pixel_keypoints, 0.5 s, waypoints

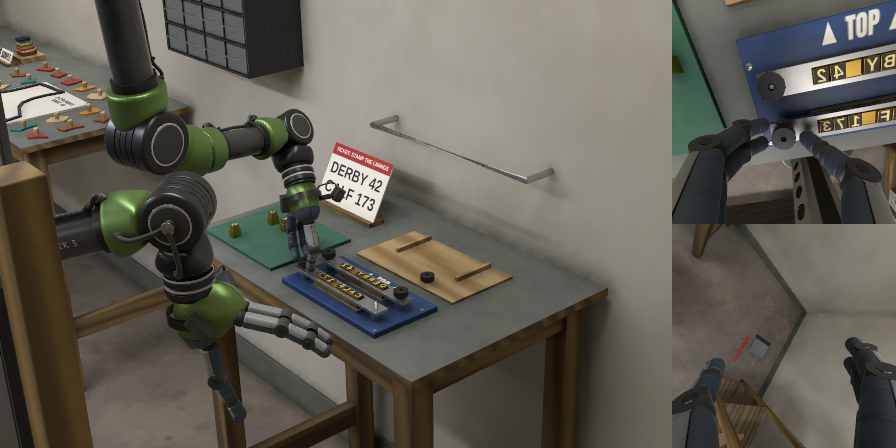R -69 181 1214, 70 68 22, 71 -61 -37, 126, tips 0 -75 146, 12 74 147, -12 74 147. L -57 63 1920, 4 91 42, 35 38 -86, 33, tips 0 26 146, 12 -24 146, -12 -24 147. Base. Camera 888, -4 -91 -41

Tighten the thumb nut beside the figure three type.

R368627499399776499483675499i500500500m500500500 L466460500481547512457550486t500495500i500503501m500504500 B500500500
